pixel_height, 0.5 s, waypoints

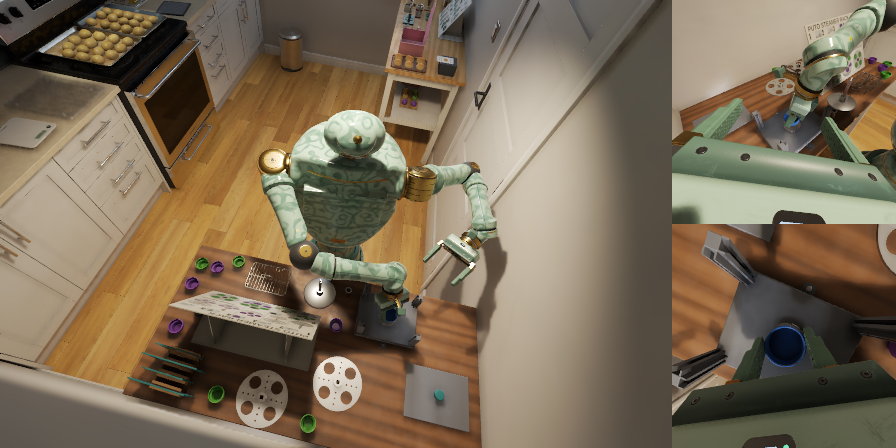R 277 1093 350, 13 94 -32, -92 -1 -40, 53. L 408 904 442, -72 35 -61, -55 27 80, 110. Base. Camera 1164, 6 83 56, 100 -7 0

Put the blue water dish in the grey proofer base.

R389315059502500499490 L439269259 B500500500
